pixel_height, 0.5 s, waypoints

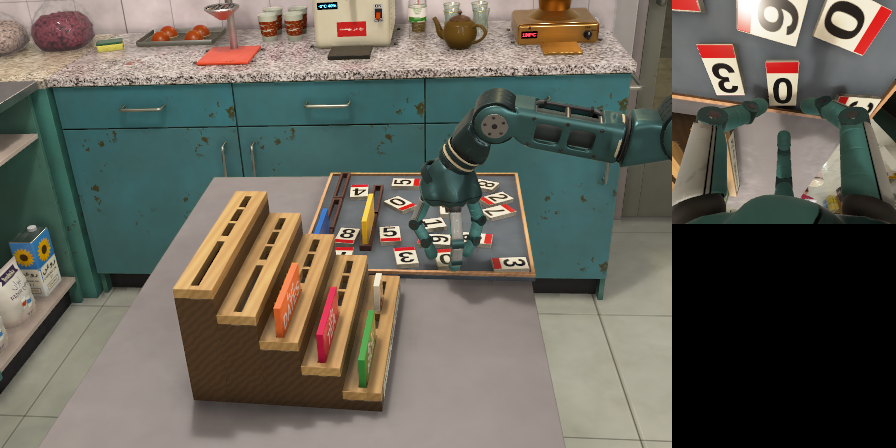R 148 603 1040, 0 100 -9, 88 -4 -47, 46, tips 0 -31 153, 27 16 152, -27 16 152. Base. Camera 644, -3 46 89, 100 6 0

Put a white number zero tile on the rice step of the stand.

R448263023500500500501t500499500i500500500m500500500 B500500500
